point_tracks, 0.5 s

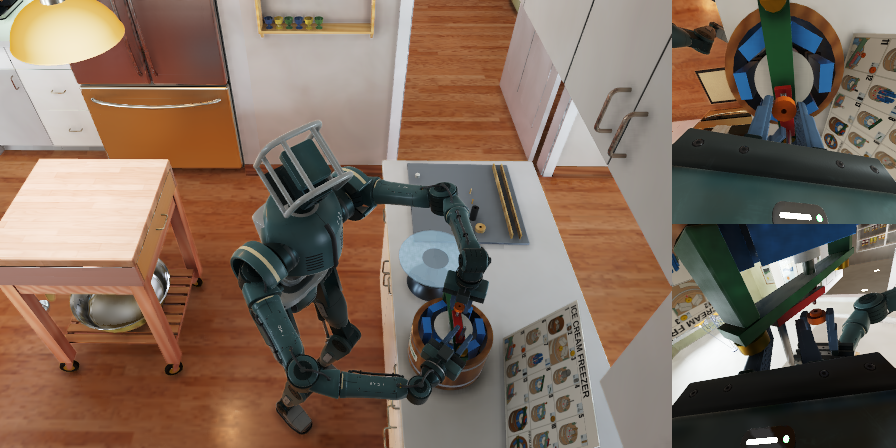R 350 306 1434, 66 -60 46, -75 -53 40, 30. L 350 234 1467, 0 68 73, 94 26 -24, 29. Base. Camera 1507, 0 -68 -73
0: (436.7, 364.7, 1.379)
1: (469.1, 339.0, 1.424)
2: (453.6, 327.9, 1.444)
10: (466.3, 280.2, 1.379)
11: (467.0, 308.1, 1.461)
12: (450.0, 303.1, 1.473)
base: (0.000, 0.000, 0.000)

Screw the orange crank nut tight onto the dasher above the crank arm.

0: (436.4, 364.8, 1.379)
1: (465.0, 336.4, 1.429)
2: (457.1, 330.7, 1.439)
10: (466.3, 280.2, 1.379)
11: (465.3, 307.6, 1.462)
12: (451.7, 303.6, 1.472)
